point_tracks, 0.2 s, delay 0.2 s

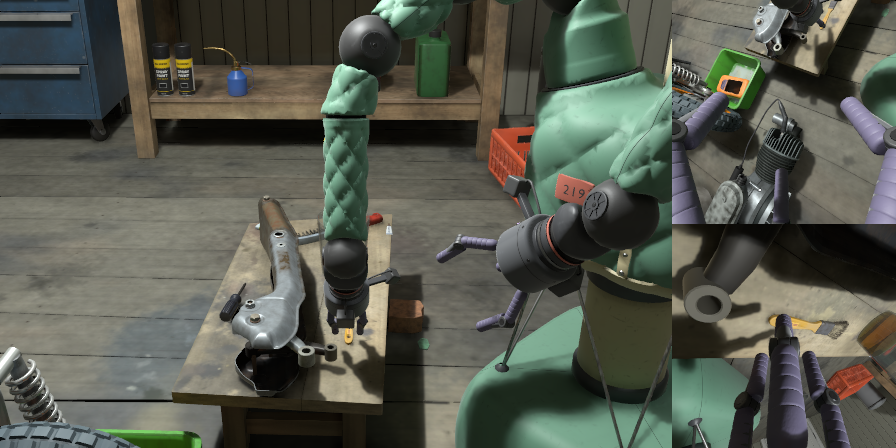R 23 193 1488, 3 57 82, -84 -43 33, 42. L 179 79 997, -50 37 79, 72 -34 61, 102. Camera 891, -1 -90 -44
0: (345.7, 291.6, 1.390)
1: (360.4, 329.5, 1.478)
2: (333.6, 314.7, 1.498)
10: (536.8, 252.5, 0.903)
11: (499.2, 266.0, 1.034)
12: (442.7, 302.1, 0.960)

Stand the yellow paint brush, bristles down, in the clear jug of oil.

0: (347.7, 298.7, 1.425)
1: (362.0, 335.3, 1.514)
2: (335.8, 320.7, 1.534)
10: (536.7, 252.5, 0.903)
11: (499.1, 266.0, 1.035)
12: (442.6, 302.0, 0.960)
